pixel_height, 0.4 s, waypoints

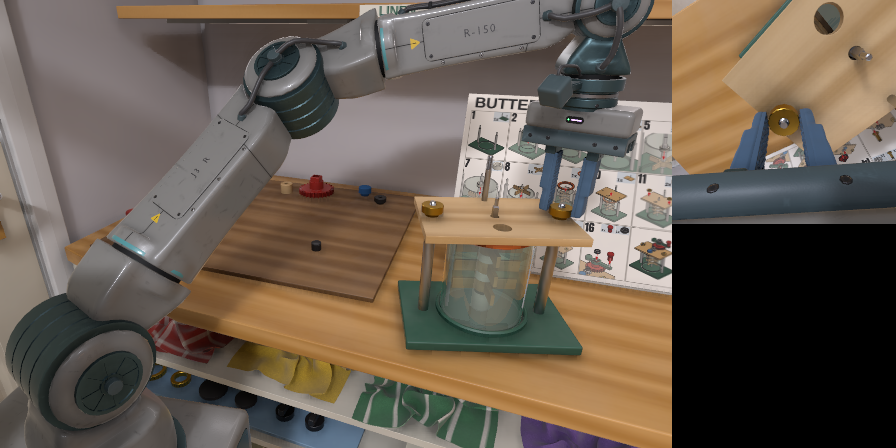R 283 211 523, 0 100 -1, -74 1 68, 28. Base. Camera 390, 0 42 91, 100 0 0

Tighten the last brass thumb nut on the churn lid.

R561200181500516500506 B500500500
